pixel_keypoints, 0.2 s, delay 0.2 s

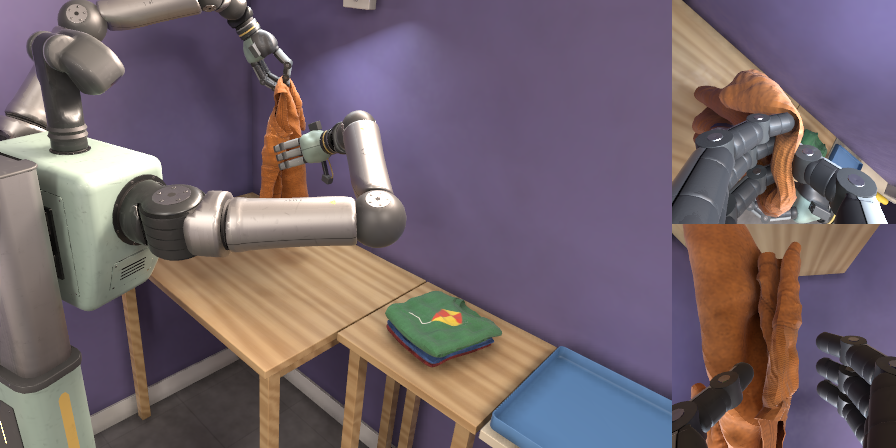R -115 -181 1339, -66 9 74, -70 28 -66, 52, tips 0 -35 145, 23 35 147, 0 35 147, -23 35 146. L -139 -378 1375, 52 71 48, 85 -35 -39, 0, tips 0 4 143, 23 -2 144, 0 -13 148, -23 -2 144. Base. Camera 788, 6 -90 -43

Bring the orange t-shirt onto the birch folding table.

R484382503463393501445399505t500499500i500499500m500499500r500499500 L421230500t500491495i500500500m500512496r500500499 B500500500
